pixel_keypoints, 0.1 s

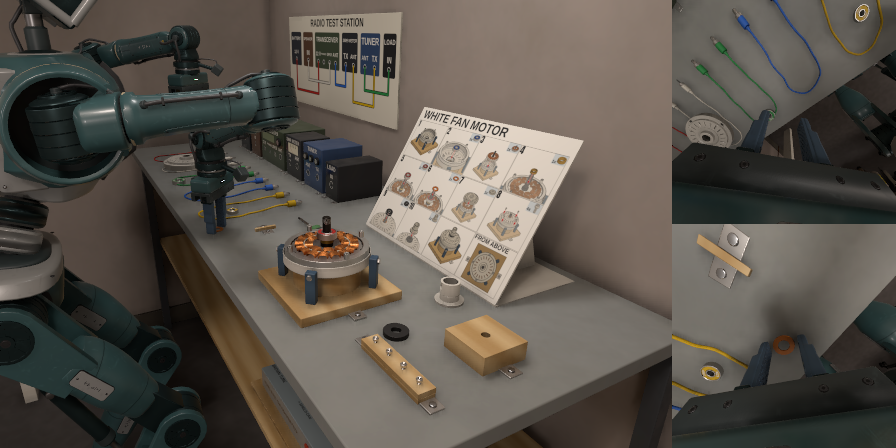R -275 2 1166, 0 93 36, -28 35 -89, 38. L -392 -285 1385, -1 93 37, -40 34 -85, 40. Base. Camera 436, 0 -93 -36

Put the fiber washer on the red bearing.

R376426500385495498375507503 L352275500349346500363340500 B500500500
